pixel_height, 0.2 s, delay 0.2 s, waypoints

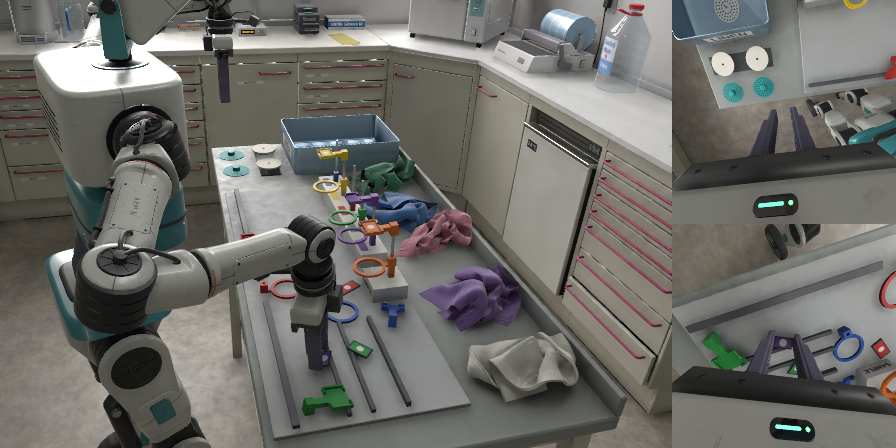R -8 711 799, 6 99 13, 19 -14 97, 34. L -281 483 1542, 0 100 0, 24 0 -97, 24. Base. Camera 738, 2 49 87, 100 -3 0

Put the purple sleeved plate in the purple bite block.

R317352027500501500497 L224095255
